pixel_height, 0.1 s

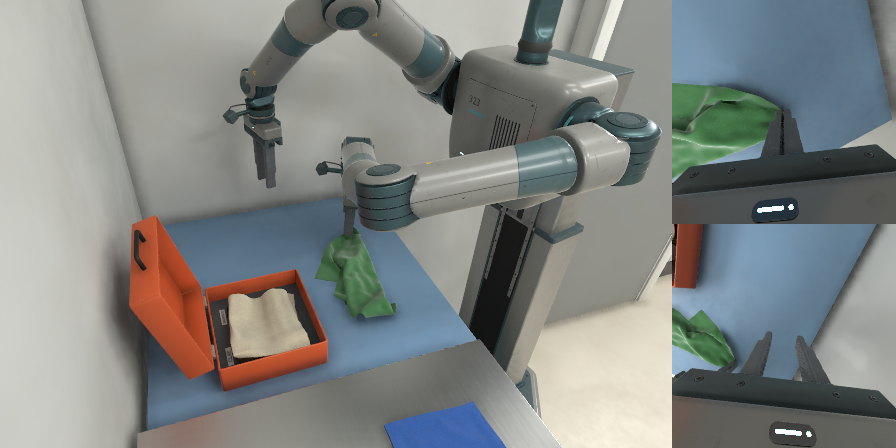R -176 581 1048, 0 100 0, -54 0 84, 44. L 47 720 1015, -5 99 15, 1 -15 99, 3. Base. Camera 749, 1 57 82, 100 -2 0

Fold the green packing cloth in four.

R265178168 L348229024497506500497 B500500500
